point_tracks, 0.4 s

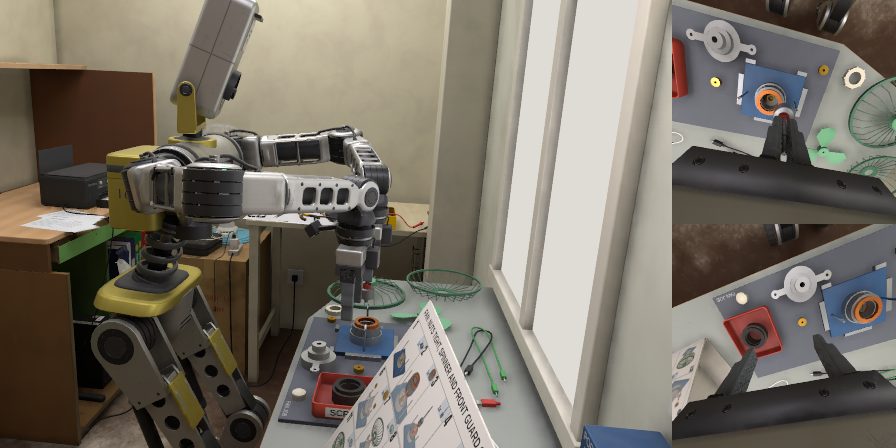R 29 149 1094, -4 97 25, 21 -24 95, 78. L 69 110 1289, -5 97 25, 11 -24 96, 8. Base. Camera 579, 4 -97 -25
0: (353.9, 241.3, 1.064)
1: (345.4, 314.0, 1.047)
2: (355.4, 294.4, 1.141)
10: (370.5, 220.0, 1.259)
11: (367.3, 271.4, 1.303)
12: (366.6, 275.7, 1.275)
base: (0.000, 0.000, 0.000)

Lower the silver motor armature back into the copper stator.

0: (348.4, 243.4, 1.016)
1: (342.4, 319.9, 0.999)
2: (347.2, 298.4, 1.094)
10: (370.6, 239.6, 1.240)
11: (367.5, 291.9, 1.279)
12: (367.0, 295.2, 1.260)
